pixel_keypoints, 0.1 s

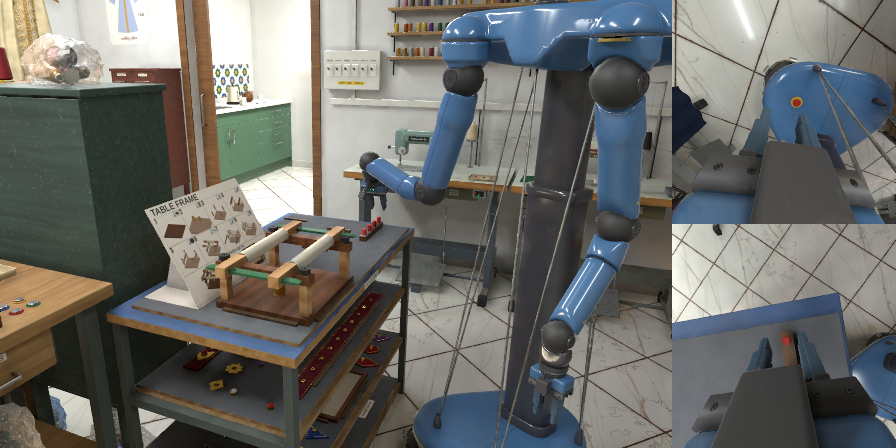R 167 -73 2040, 20 69 70, 92 11 -37, 39. L 542 487 1331, 0 95 30, -60 -24 76, 38. Base. Camera 1436, 0 -95 -30

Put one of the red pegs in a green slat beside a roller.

R537438501534471501548473501 L714720500 B500500500
